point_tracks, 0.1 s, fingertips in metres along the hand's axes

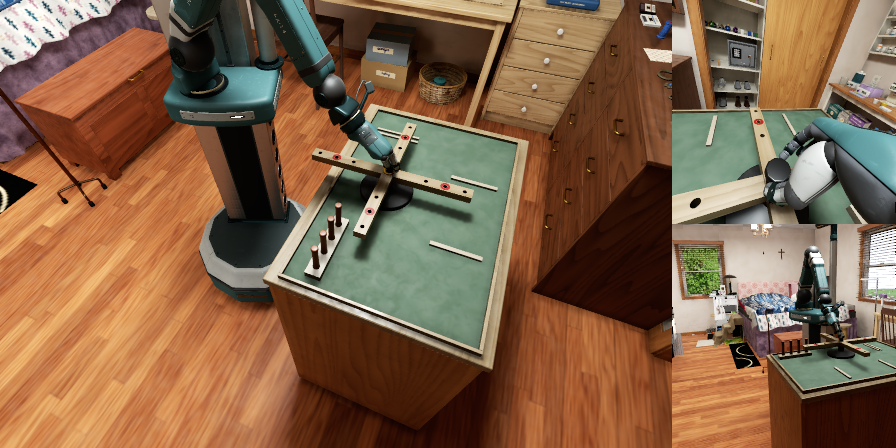R 139 -159 937, 43 35 83, 47 70 -54, 24, tips 14 21 124, 16 73 126, 7 45 63. Base. Camera 767, -1 -61 -79
0: (372.5, 135.7, 0.837)
1: (384.2, 156.3, 0.948)
2: (393.3, 166.5, 0.925)
3 thumb: (0.014, 0.021, 0.124)
4 index: (0.016, 0.073, 0.126)
5 middle: (0.007, 0.045, 0.063)
base: (0.000, 0.000, 0.000)

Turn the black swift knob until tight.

0: (372.5, 135.9, 0.836)
1: (383.5, 155.6, 0.950)
2: (394.1, 167.5, 0.922)
3 thumb: (0.015, 0.015, 0.124)
4 index: (0.016, 0.078, 0.126)
5 middle: (0.007, 0.044, 0.068)
